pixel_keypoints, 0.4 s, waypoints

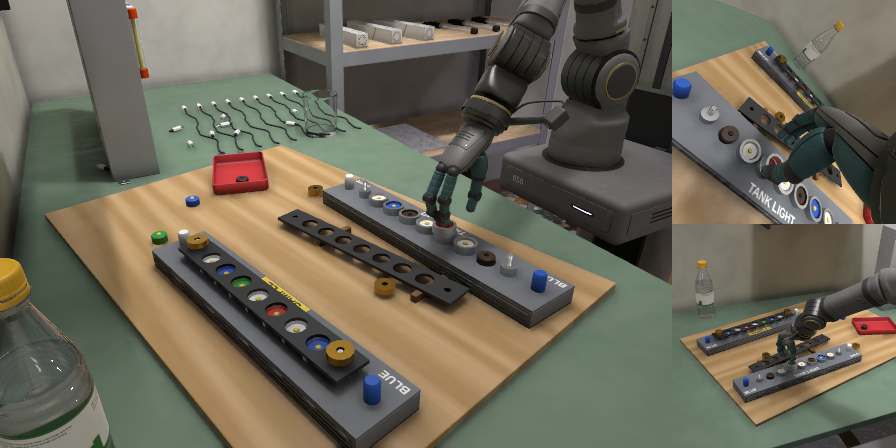R 165 -19 701, 3 88 47, -82 29 -49, 41, tips 13 12 105, 18 66 106, 4 66 106. Base. Camera 411, -3 -88 -47

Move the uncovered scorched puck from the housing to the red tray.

R661389451667508458632531452t500500500i500500500m500500500 B500500500
